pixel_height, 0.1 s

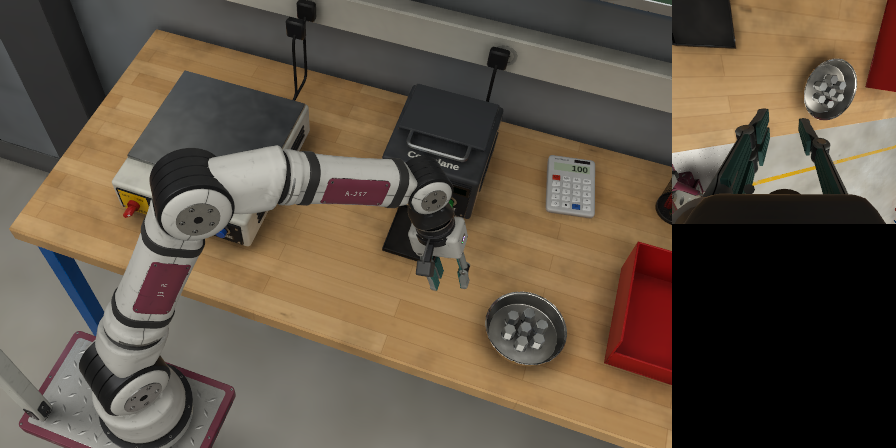R 196 1131 645, 27 96 -10, 90 -28 -34, 38. Camera 1292, 0 83 56, 100 0 0

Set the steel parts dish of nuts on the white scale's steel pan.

R467287126499500494484
